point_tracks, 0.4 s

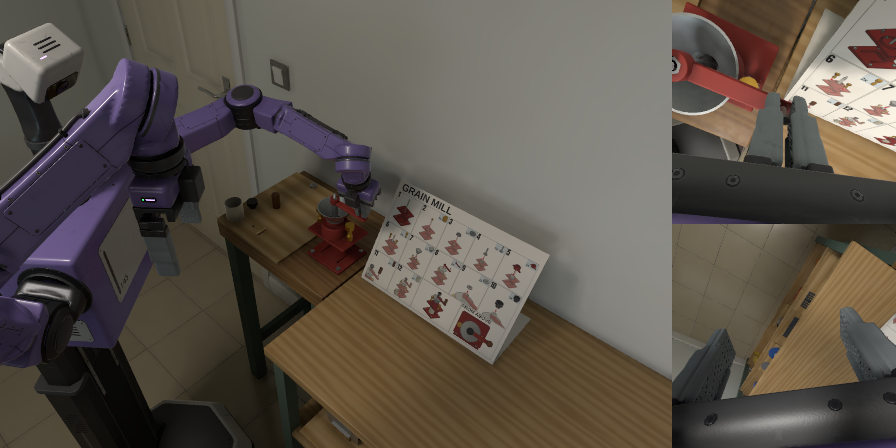R -214 21 714, 1 75 66, 7 -66 75, 94. L 69 -35 1346, 15 52 84, 88 32 -36, 10. Base. Camera 1085, -1 -75 -66
0: (158.6, 166.1, 0.636)
1: (165.8, 268.7, 0.672)
2: (190.2, 211.9, 0.757)
10: (356.5, 181.8, 1.245)
11: (367.2, 211.1, 1.341)
12: (356.8, 207.5, 1.351)
base: (0.000, 0.000, 0.000)

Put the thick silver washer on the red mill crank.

0: (158.5, 166.1, 0.636)
1: (165.7, 268.7, 0.672)
2: (190.1, 211.9, 0.757)
10: (356.5, 177.2, 1.236)
11: (369.3, 207.7, 1.329)
12: (354.6, 202.6, 1.344)
